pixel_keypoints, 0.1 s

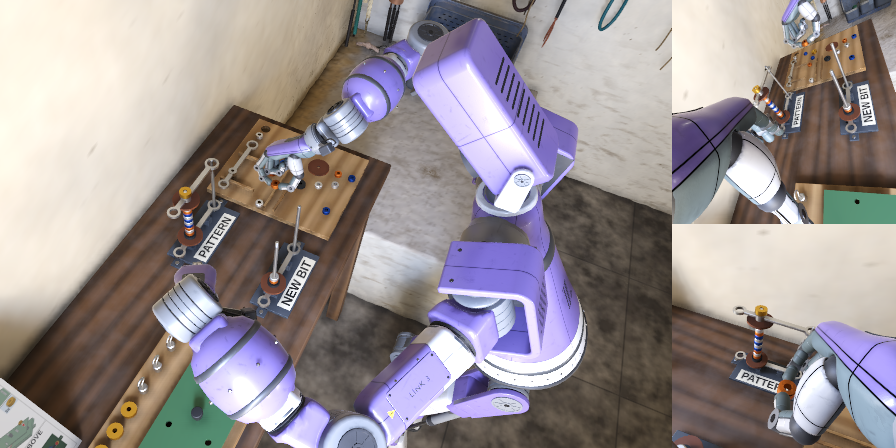R -133 -78 1244, -27 82 50, -91 -38 14, 6, tips 18 31 107, 18 61 108, 7 44 65, -10 42 57. L -223 146 983, -13 61 78, 14 79 -59, 96, tips 15 12 123, 21 -106 124, 4 -106 125, -13 -107 122. Base. Camera 1156, 13 -61 -78

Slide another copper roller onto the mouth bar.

R455398475446476477438470476t500502498i501495498m500500501r500500501 L366570500 B500500500
